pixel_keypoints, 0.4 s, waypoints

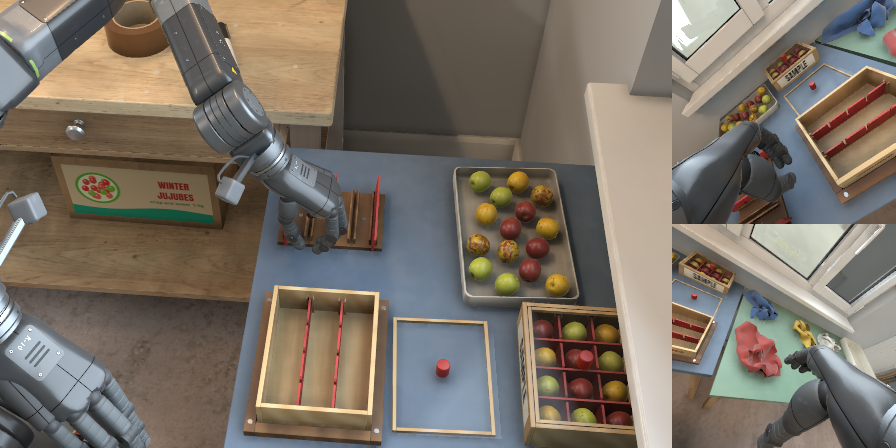R -238 184 855, -1 66 75, 89 34 -29, 96, tips 15 -12 123, 21 106 124, 4 106 125, -13 107 122, -28 104 102. L -35 26 1230, -4 69 72, -99 -12 6, 11, tips 15 -33 124, 21 -58 123, 4 -60 125, -10 -40 66, -21 -39 60. Camera 1034, 0 -66 -76

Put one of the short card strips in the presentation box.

R222682500 L453358564443448562467451562t500500500i500500500m500500500r500500500l500500500
